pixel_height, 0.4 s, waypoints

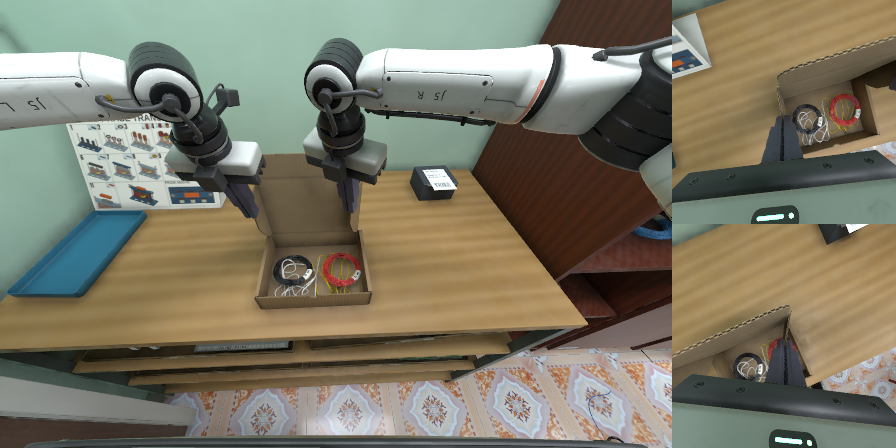R 31 328 361, 12 97 21, 87 0 -50, 2. L -180 327 342, 2 97 24, 100 0 -9, 2. Base. Head 0 47. Camera 531, 0 73 68, 100 0 0

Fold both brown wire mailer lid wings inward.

R363206204499440500498 L251210205500496500498 E500499
